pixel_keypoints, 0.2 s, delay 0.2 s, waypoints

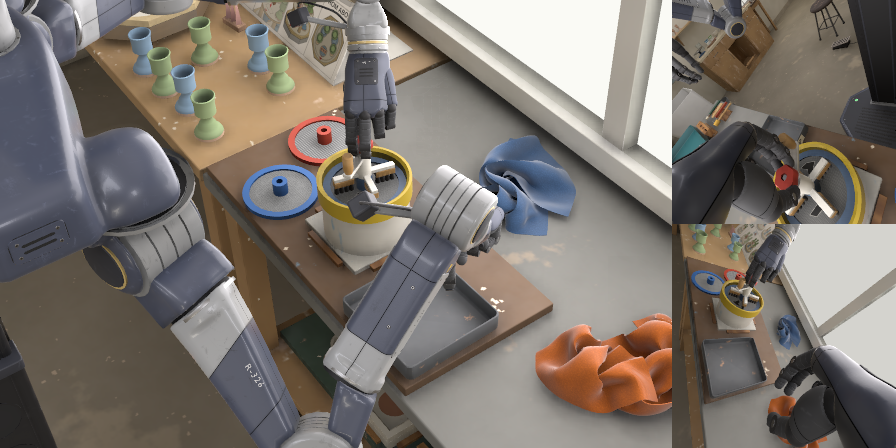R 140 52 1305, 6 72 69, 22 -69 69, 28, tips 15 25 124, 23 68 125, 6 68 125, -10 40 66, -21 39 60. L 37 -125 1632, 6 72 70, 3 -70 72, 21, tips 16 -28 124, 24 -63 125, 6 -66 125, -10 -41 62, -21 -39 56. Base. Camera 1253, -6 -72 -70

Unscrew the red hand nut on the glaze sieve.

R616453500610585499617539501t500500500i500500500m500500500r500500500l500500500 L520280499517370495530381504t502475491i498513496m500513495r500499496l501499497 B500500500
